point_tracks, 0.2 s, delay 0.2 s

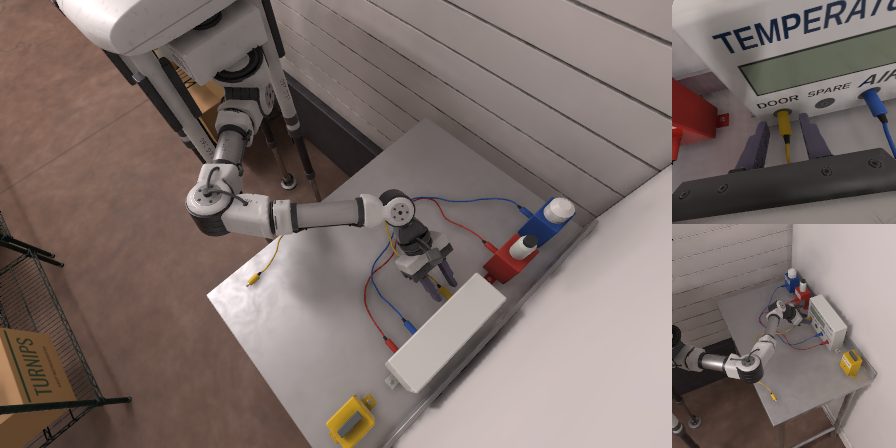R 239 143 744, 53 79 31, -77 60 -22, 40. Base. Camera 803, -10 -42 -90
0: (418.0, 246.2, 0.707)
1: (451.9, 279.0, 0.751)
2: (433.1, 296.4, 0.738)
base: (0.000, 0.000, 0.000)

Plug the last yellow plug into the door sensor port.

0: (405.1, 233.2, 0.690)
1: (439.1, 270.0, 0.732)
2: (418.3, 286.2, 0.721)
